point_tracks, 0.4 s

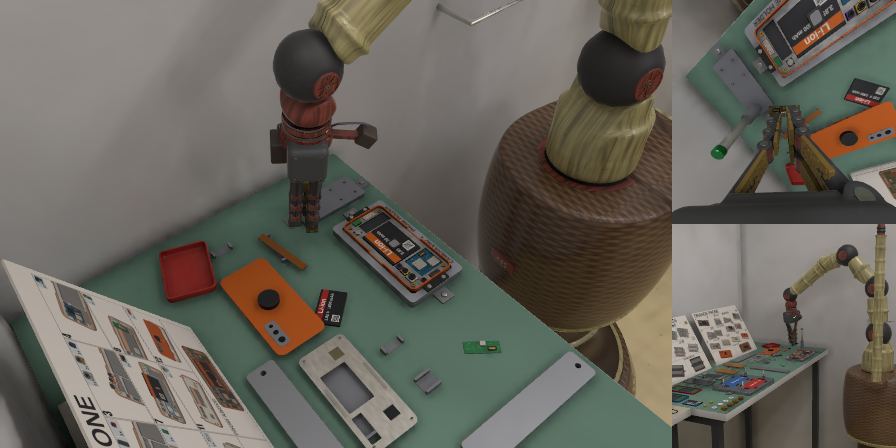R -50 -19 922, -7 59 80, 10 81 -58, 8. Base. Camera 1567, -4 -69 -72
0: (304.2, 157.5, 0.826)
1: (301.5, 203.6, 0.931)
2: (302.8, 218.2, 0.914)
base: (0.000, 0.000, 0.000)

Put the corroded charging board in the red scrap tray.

0: (226.5, 169.8, 0.812)
1: (234.8, 220.9, 0.911)
2: (236.8, 234.0, 0.895)
